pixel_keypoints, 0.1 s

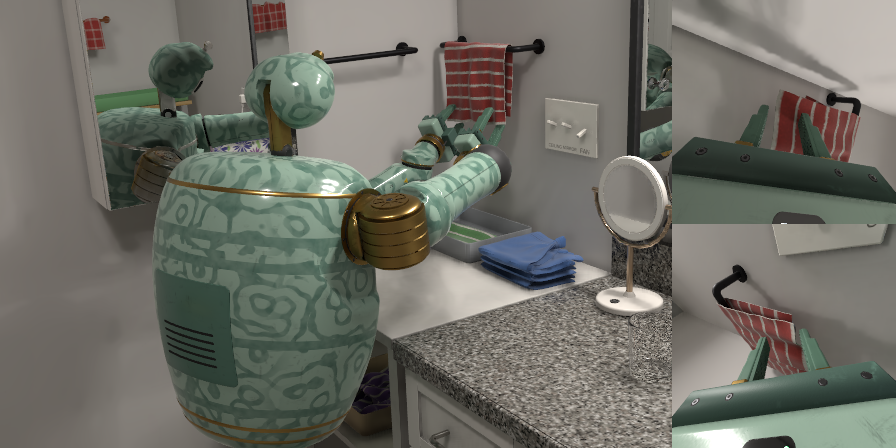R 359 -235 1922, 46 -77 44, 58 64 50, 43. L 293 -262 2083, 51 -60 62, -43 -80 -43, 43. Base. Camera 1508, -7 -96 -28

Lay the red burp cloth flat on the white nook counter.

R637400502650328502664356502 L598377502614321502623354502
